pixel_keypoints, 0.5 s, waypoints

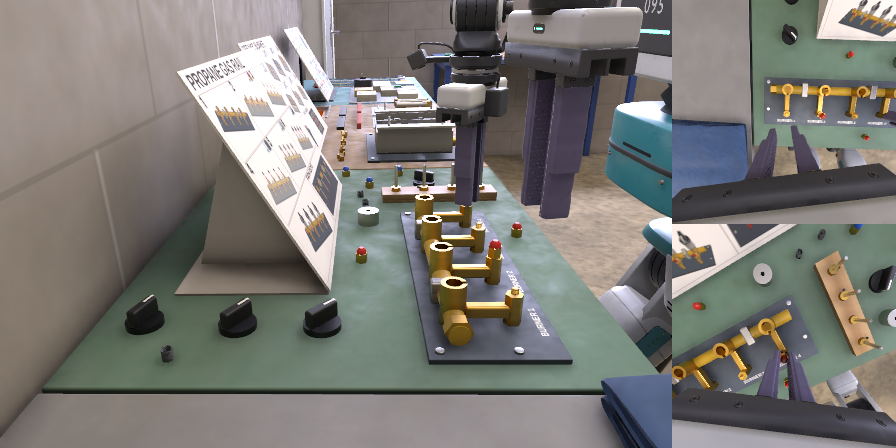R 197 -44 786, 3 93 37, 62 -31 72, 13. L 198 -24 496, 3 93 37, -14 -36 92, 27. Base. Camera 316, -3 -93 -37

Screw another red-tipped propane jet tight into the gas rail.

R634336500614458508643452493 L722264500
